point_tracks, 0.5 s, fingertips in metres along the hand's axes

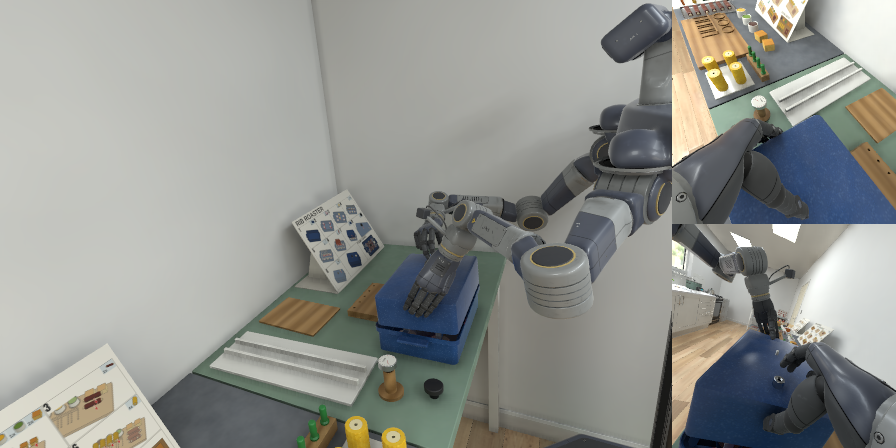R 306 99 1198, 8 94 -32, -64 -20 -74, 74, tips 14 -1 124, 23 88 126, 6 88 125, -10 40 66, -22 39 60. L 214 169 1010, -8 56 82, 57 -65 50, 96, tips 15 12 123, 21 -108 123, 4 -107 125, -12 -107 121, -28 -105 102. Base. Camera 694, -13 -94 -33
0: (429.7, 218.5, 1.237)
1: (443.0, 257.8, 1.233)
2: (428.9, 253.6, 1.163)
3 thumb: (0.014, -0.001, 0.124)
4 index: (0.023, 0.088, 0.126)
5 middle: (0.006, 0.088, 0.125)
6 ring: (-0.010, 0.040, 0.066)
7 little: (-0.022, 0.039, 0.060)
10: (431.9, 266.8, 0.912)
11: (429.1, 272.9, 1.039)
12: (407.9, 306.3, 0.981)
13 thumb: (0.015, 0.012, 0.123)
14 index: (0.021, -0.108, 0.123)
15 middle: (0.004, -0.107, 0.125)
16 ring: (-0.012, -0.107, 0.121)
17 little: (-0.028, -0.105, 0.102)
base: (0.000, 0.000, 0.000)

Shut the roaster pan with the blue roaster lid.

0: (428.6, 220.8, 1.240)
1: (440.5, 259.9, 1.228)
2: (428.7, 255.7, 1.170)
3 thumb: (0.018, 0.036, 0.120)
4 index: (0.023, 0.087, 0.126)
6 ring: (-0.010, 0.041, 0.066)
7 little: (-0.021, 0.039, 0.060)
10: (431.7, 267.0, 0.931)
11: (429.7, 272.2, 1.058)
12: (409.3, 303.6, 1.007)
14 index: (0.021, -0.104, 0.124)
15 middle: (0.005, -0.079, 0.125)
16 ring: (-0.012, -0.105, 0.122)
17 little: (-0.029, -0.105, 0.102)
